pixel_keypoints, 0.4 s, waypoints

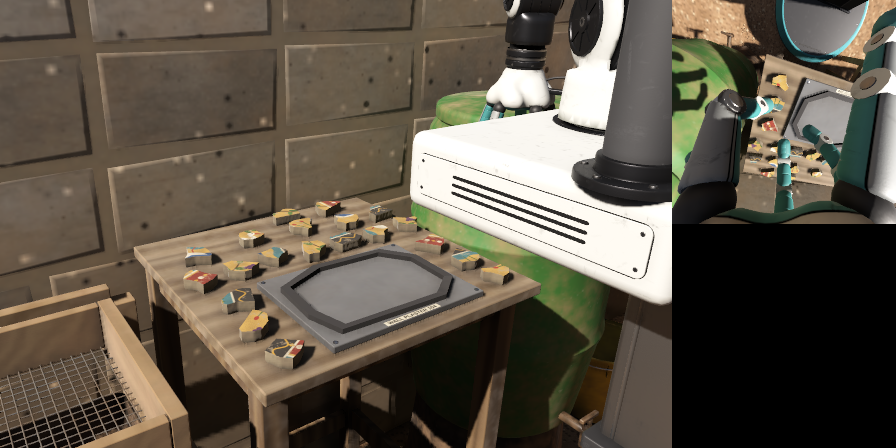R 291 -106 973, -1 93 37, -100 -3 3, 51, tips 0 -34 147, 113 -37 129, 20 27 147, -20 27 147, -113 -37 129. Base. Camera 488, 1 -93 -37

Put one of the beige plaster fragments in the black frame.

R672426564685525560642522563i500500500m500500500r500500500l500500500
